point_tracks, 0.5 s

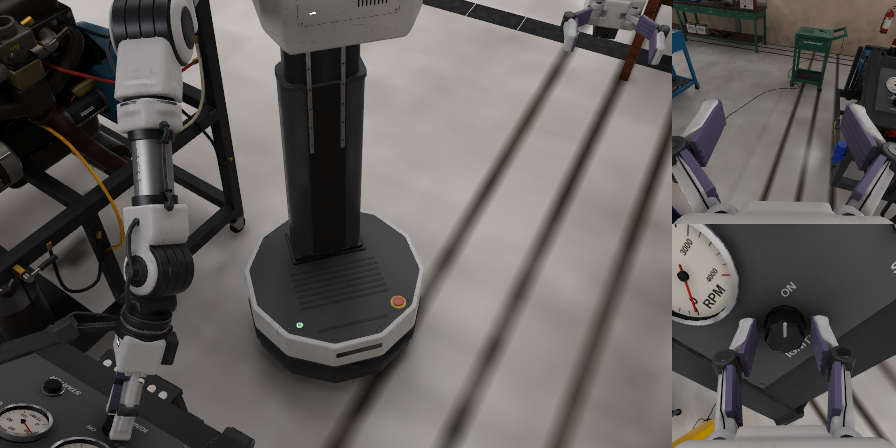R -290 258 881, -31 92 23, -37 -34 87, 47. L 362 -226 860, -26 77 -59, -97 -20 16, 96. Camera 1895, -1 -66 -75
0: (139.9, 336.2, 0.854)
1: (120.9, 430.6, 0.853)
2: (116.6, 401.0, 0.910)
10: (613.1, -2.1, 0.930)
11: (566.7, 43.2, 0.869)
12: (658.6, 57.1, 0.850)

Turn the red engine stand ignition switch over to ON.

0: (143.0, 325.6, 0.850)
1: (123.7, 421.5, 0.847)
2: (119.5, 390.4, 0.909)
10: (613.0, -1.9, 0.930)
11: (566.7, 43.3, 0.869)
12: (658.5, 57.2, 0.851)
